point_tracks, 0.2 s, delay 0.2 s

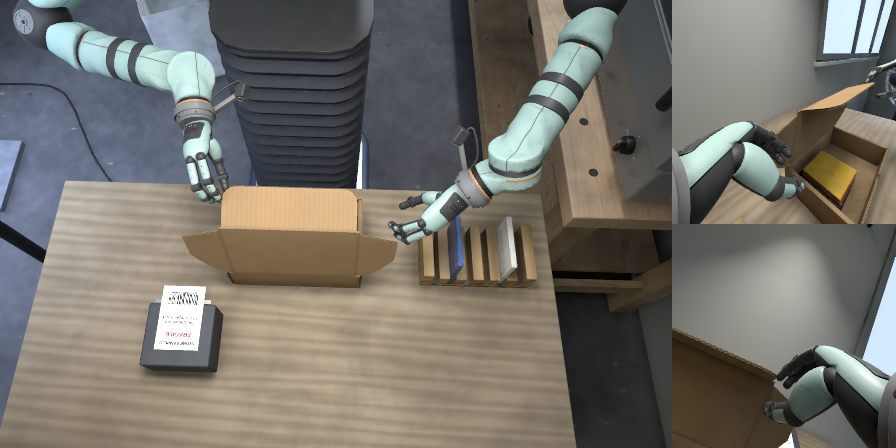R -188 -55 826, 34 87 36, -18 44 -88, 29, tips 12 19 104, 17 61 106, 3 60 105. L 108 -13 857, -63 4 77, 41 -83 38, 28, tips 13 -19 105, 18 -60 106, 3 -60 105. Camera 977, 1 -39 -92
0: (185.6, 119.6, 0.783)
1: (224.6, 183.7, 0.848)
2: (212.9, 195.2, 0.804)
3: (0.012, 0.019, 0.104)
4: (0.017, 0.061, 0.106)
5: (0.003, 0.060, 0.105)
10: (458.1, 210.9, 0.764)
11: (404.8, 203.4, 0.866)
12: (394.3, 227.1, 0.848)
13: (0.013, -0.019, 0.105)
14: (0.018, -0.060, 0.106)
15: (0.003, -0.060, 0.105)

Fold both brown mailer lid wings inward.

0: (143.9, 132.7, 0.782)
1: (202.2, 182.7, 0.852)
2: (190.0, 199.5, 0.815)
3: (0.012, 0.018, 0.104)
4: (0.017, 0.060, 0.105)
10: (475.1, 214.3, 0.770)
11: (413.0, 208.4, 0.863)
12: (406.6, 233.6, 0.844)
15: (0.003, -0.060, 0.106)
